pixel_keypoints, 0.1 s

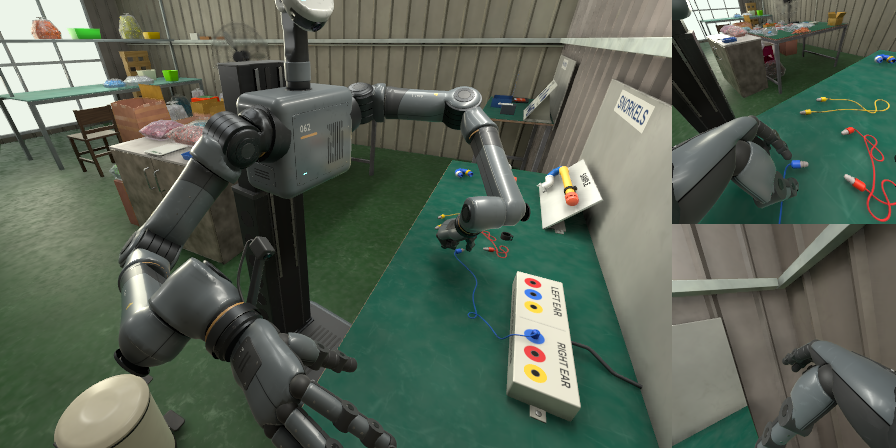R 23 180 317, 85 46 24, 16 20 -97, 96, tips 17 -13 122, 29 106 123, 6 107 125, -18 107 121. L 360 60 893, 48 63 62, 65 22 -73, 14, tips 17 -25 123, 25 -67 125, 6 -43 75, -13 -40 67. Base. Camera 559, 0 -86 -51

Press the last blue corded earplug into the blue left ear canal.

R414699500 L611493507629534503616527511t500500500i500500500m500500500r500500500 B500500500
